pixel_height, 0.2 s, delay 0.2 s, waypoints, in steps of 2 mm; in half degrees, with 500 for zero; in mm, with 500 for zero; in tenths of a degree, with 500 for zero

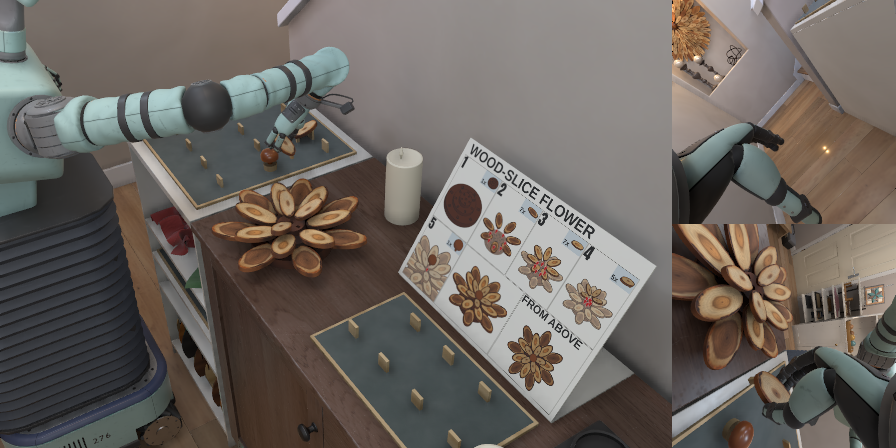R -124 862 1375, -23 87 43, -70 16 -70, 25, tips 13 19 104, 19 57 105, 4 57 106. L -842 1008 1884, 1 100 0, -86 0 -51, 81, tips 13 10 103, 18 -89 104, 3 -90 105. Base. Camera 1816, -1 62 78, 100 1 0

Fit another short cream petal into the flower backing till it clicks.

R279152477501481500486t503527491i498483494m500490497 L040091404500500501500t500500500 B500501500
